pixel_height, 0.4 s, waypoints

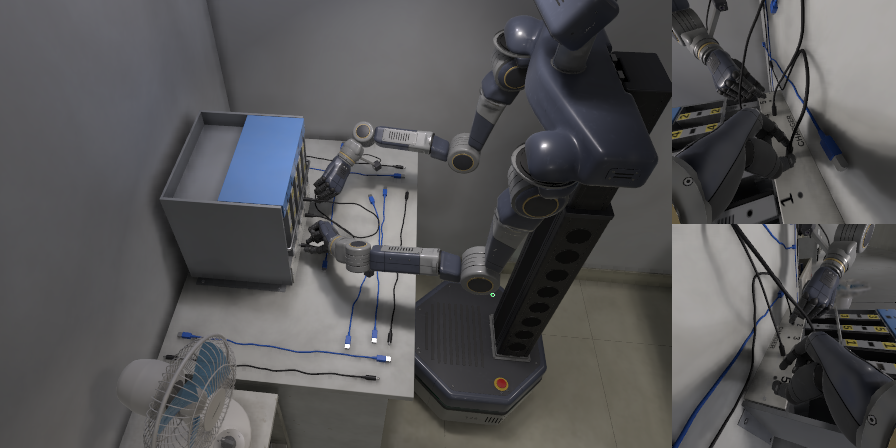R -77 1170 1090, -72 69 1, -6 -5 -100, 9, tips 14 29 125, 15 64 125, 6 44 74, -10 40 66, -22 39 60. L -100 1185 910, -80 58 14, -16 2 -99, 5, tips 16 -33 124, 17 -61 126, 7 -45 63, -10 -43 56, -22 -42 51. Base. Camera 1234, -1 77 64, 100 2 0

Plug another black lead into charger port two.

R317195064500500500501t500500500i499500500m500500500r500500499l500500500 L308244049500500500504t499503500i498497499m499500507r500502505l500502506 B500500500
